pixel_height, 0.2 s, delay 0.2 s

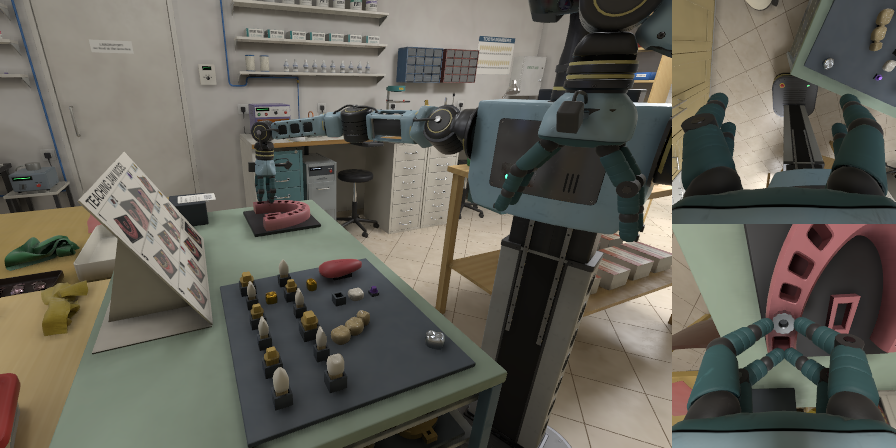R -240 356 1124, -6 100 -3, 35 0 -94, 20, tips 18 -18 131, 19 18 131, -19 7 127, -19 -7 127. L 276 139 392, 0 100 0, -69 0 72, 112, tips 19 66 131, 19 -66 131, -19 -66 131, -19 66 131. Base. Camera 418, 0 37 93, 100 0 0

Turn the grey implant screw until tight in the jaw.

R266193084500498501511t500495500i500505500m500513503r500487503 L562209280500500500500 B500500500
